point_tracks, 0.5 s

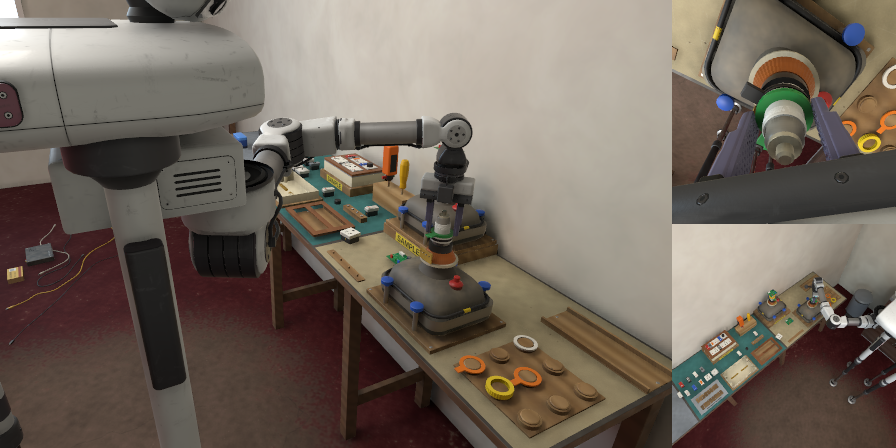R 243 9 1084, -2 91 41, 95 15 -29, 50. Base. Camera 1470, 2 -90 -43
0: (447.8, 176.9, 1.035)
1: (426.1, 224.7, 1.094)
2: (457.3, 229.4, 1.073)
base: (0.000, 0.000, 0.000)

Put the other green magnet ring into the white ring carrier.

0: (447.9, 176.5, 1.034)
1: (429.0, 224.3, 1.094)
2: (454.4, 229.1, 1.073)
